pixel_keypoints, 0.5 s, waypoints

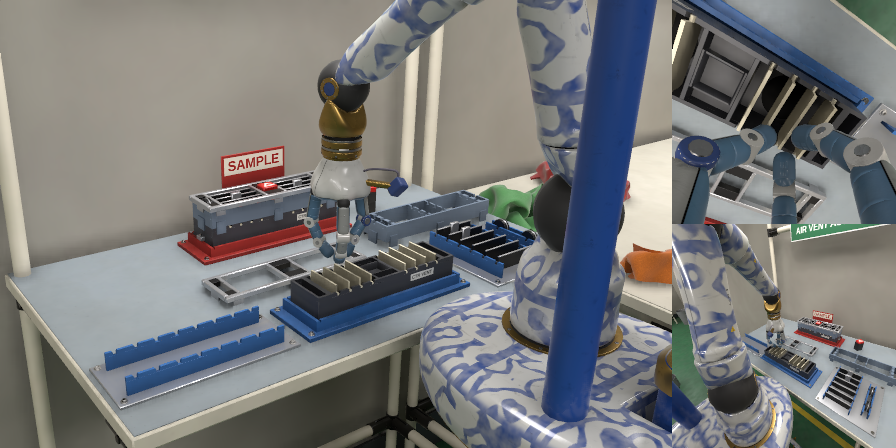R 3 40 1160, -3 93 35, -80 19 -58, 14, tips 0 -15 147, 13 8 147, -13 8 147. Base. Camera 563, 2 -93 -37

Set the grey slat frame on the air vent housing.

R508419507513527506497533508t500500500i500500500m500500500 B500500500
